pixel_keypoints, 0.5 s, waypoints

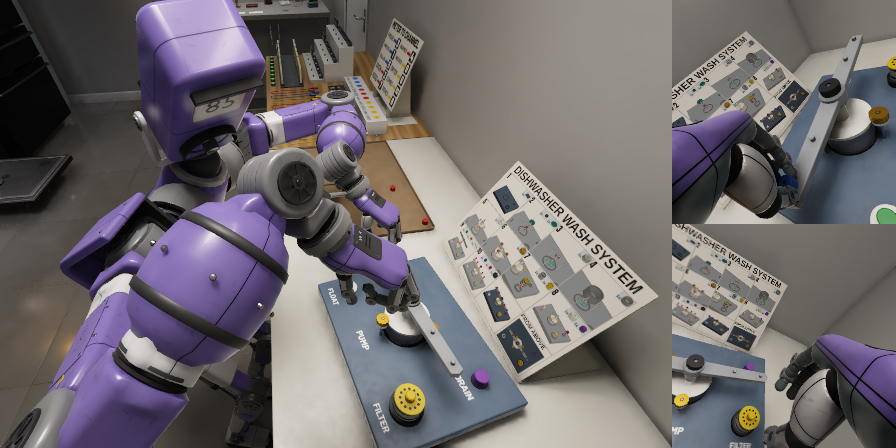R 50 103 482, 1 75 66, 100 6 -8, 39, tips 15 20 125, 24 74 126, 6 74 126, -10 40 66. L 102 51 811, 5 79 61, -92 -19 33, 7, tips 16 -35 124, 24 -58 125, 5 -57 125, -10 -43 56. Base. Camera 730, -1 -75 -66

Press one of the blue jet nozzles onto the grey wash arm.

R543516500513607500559612500t500500500i500500500r500500500 L544475511538535509546538512t503471487i497514495m500513493r500500499 B500500500
